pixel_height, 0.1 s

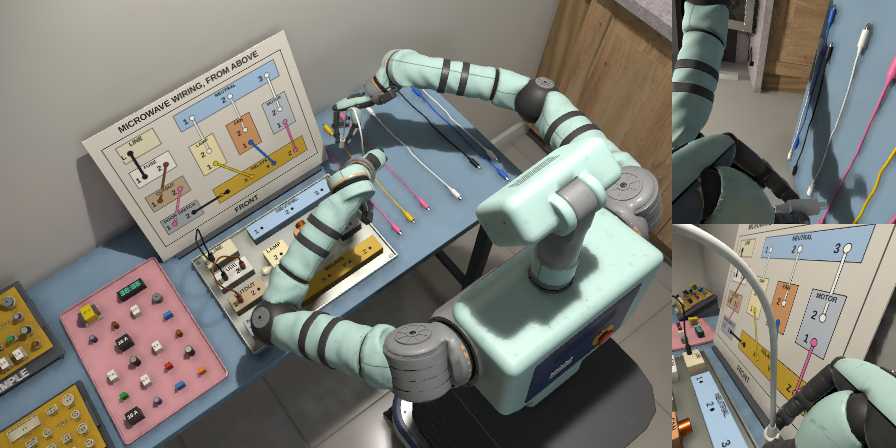R -59 1145 831, -23 72 -65, -94 0 33, 2, tips 8 28 105, 13 47 106, 5 38 54. L -12 1145 760, -32 81 49, -74 10 -66, 1, tips 13 -29 104, 14 -48 105, 6 -38 52. Base. Camera 1289, -6 88 47, 100 6 0

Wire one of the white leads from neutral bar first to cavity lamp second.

R340138144500500500498t503508498i502492497m500500500 L362165144500500500499t501490497i502511496m500500500 B497551499
